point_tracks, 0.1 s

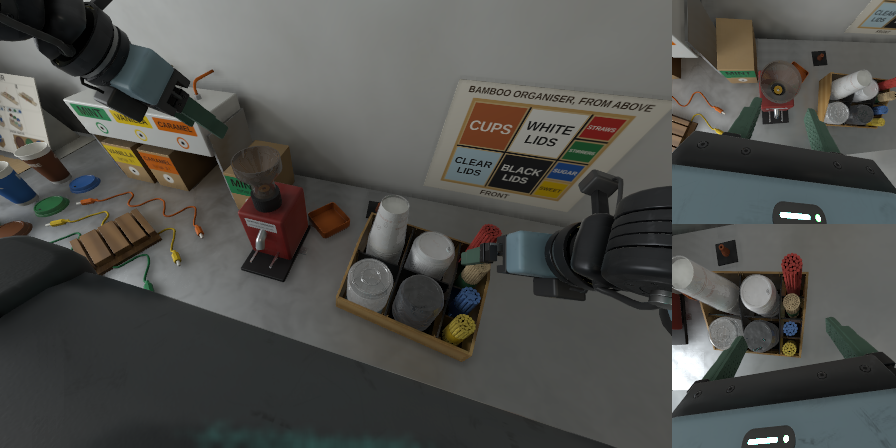R 267 62 385, 8 21 97, 99 12 -10, 110. L -203 -153 376, 30 17 94, 85 39 -35, 60. Base. Head 17 49. Camera 593, 0 -66 -75
0: (573.7, 256.2, 0.269)
1: (463.5, 257.2, 0.392)
2: (552.4, 268.6, 0.379)
10: (109.1, 58.8, 0.263)
11: (219.3, 128.3, 0.362)
12: (183.9, 115.1, 0.390)
base: (0.000, 0.000, 0.000)
head: (0.299, 0.850)

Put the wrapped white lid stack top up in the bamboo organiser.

0: (623.5, 261.4, 0.252)
1: (492.1, 261.2, 0.376)
2: (586.1, 273.4, 0.362)
10: (109.5, 58.4, 0.263)
11: (219.5, 128.1, 0.362)
12: (184.1, 114.9, 0.390)
head: (0.297, 0.849)
